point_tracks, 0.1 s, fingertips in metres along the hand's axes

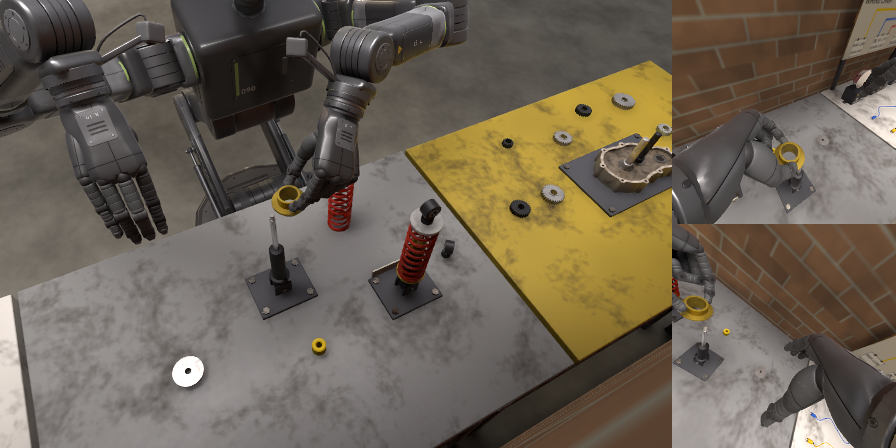R -259 -37 630, -3 58 81, 49 72 -49, 96, tips 15 -12 123, 21 106 124, 4 106 125, -13 107 122, -28 104 102. L -64 -45 700, -60 58 56, -25 -79 56, 18, tips 15 -24 124, 16 -68 125, 6 -45 63, -10 -43 56, -22 -42 51. Base. Camera 831, 3 -58 -81
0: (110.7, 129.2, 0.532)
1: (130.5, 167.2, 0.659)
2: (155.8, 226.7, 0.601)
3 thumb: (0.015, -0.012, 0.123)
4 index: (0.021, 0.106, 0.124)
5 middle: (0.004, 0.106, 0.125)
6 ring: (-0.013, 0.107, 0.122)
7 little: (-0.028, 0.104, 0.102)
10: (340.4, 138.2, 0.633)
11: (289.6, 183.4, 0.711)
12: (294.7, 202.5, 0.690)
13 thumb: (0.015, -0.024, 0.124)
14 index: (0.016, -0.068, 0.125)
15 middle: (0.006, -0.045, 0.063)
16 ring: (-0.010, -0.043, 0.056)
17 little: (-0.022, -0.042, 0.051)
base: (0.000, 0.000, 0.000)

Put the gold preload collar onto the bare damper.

0: (110.8, 129.2, 0.533)
1: (130.6, 167.3, 0.659)
2: (155.8, 226.7, 0.601)
10: (333.7, 140.9, 0.635)
11: (284.5, 189.4, 0.708)
12: (287.4, 200.9, 0.695)
13 thumb: (0.017, -0.040, 0.120)
14 index: (0.018, -0.052, 0.120)
15 middle: (0.006, -0.044, 0.063)
17 little: (-0.021, -0.042, 0.051)
